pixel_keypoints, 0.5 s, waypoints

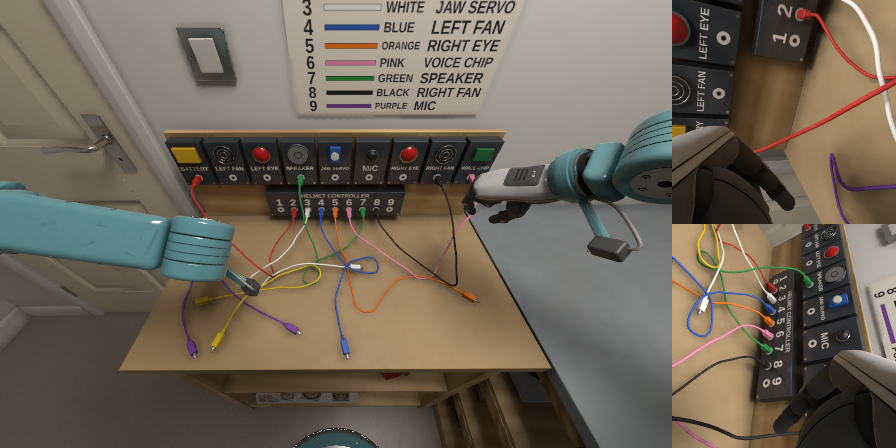R 272 -18 431, 25 38 89, -82 -41 40, 11, tips 16 28 124, 15 66 125, 6 43 74. L -269 72 463, -60 57 55, 4 72 -70, 11, tips 15 -28 125, 15 -66 126, 6 -43 74. Base. Head 0 46. Camera 493, 0 -70 -72

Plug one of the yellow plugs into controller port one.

R673429500653488503639480497t500500500i500500500m500500500 L386534528376627448365609439t500501500i500500500m500500500 E501500
